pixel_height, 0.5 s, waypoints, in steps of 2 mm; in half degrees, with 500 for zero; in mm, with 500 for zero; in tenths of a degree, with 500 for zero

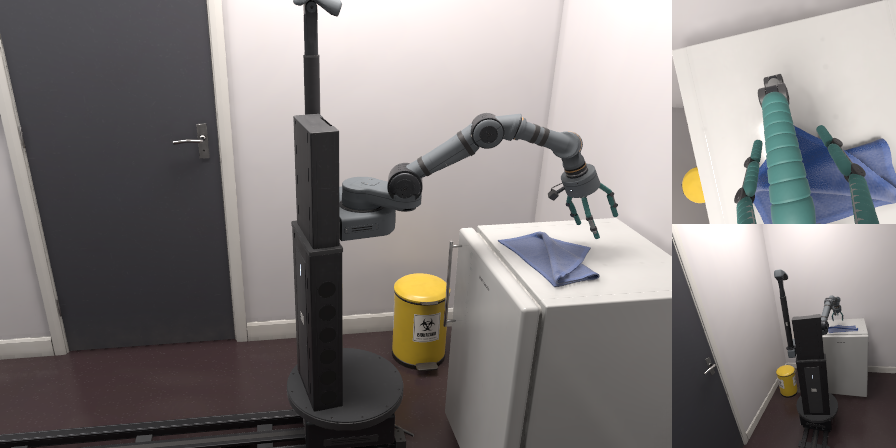R 811 745 1725, 46 88 6, 55 -24 -80, 112. Base. Camera 1678, 0 39 92, 100 1 0

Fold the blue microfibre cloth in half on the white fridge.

R591229459500498500458
